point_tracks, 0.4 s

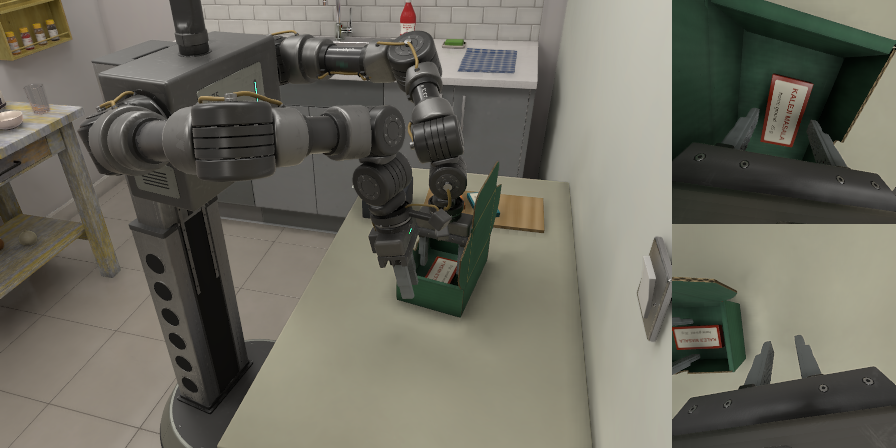R 128 106 940, 26 87 42, -30 49 -82, 30. L 225 83 1140, 5 84 53, -89 -21 41, 68. Base. Camera 734, -5 -84 -53
0: (393.4, 224.3, 0.889)
1: (410.8, 275.7, 0.960)
2: (405.5, 292.4, 0.919)
10: (444.2, 214.0, 1.076)
11: (421.2, 257.4, 1.158)
12: (461.3, 267.2, 1.122)
base: (0.000, 0.000, 0.000)

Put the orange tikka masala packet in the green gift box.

0: (392.9, 223.9, 0.889)
1: (410.4, 275.3, 0.960)
2: (405.0, 292.0, 0.919)
10: (448.9, 173.7, 1.068)
11: (425.4, 220.4, 1.149)
12: (466.1, 228.8, 1.114)
